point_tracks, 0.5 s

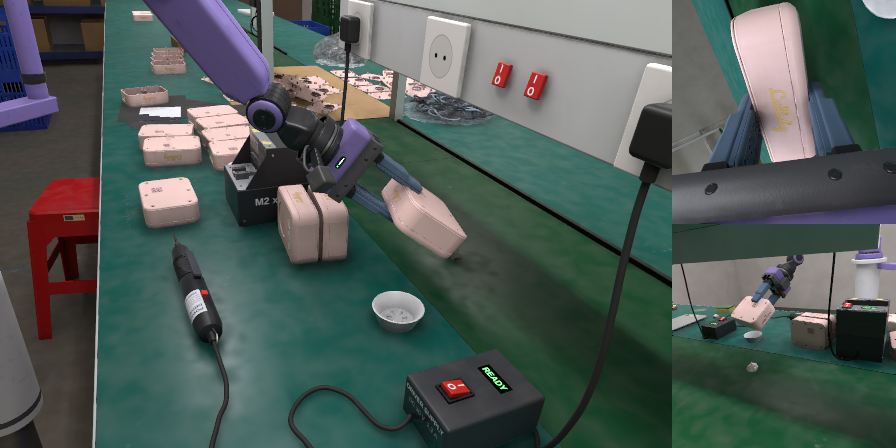R 89 -36 684, 80 50 34, -60 74 32, 42. Camera 441, 4 -88 -47
0: (330.1, 149.6, 0.643)
1: (413.6, 180.3, 0.674)
2: (385.1, 213.8, 0.693)

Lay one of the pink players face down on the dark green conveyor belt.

0: (393.7, 197.4, 0.690)
1: (474.7, 217.4, 0.709)
2: (451.3, 247.9, 0.732)
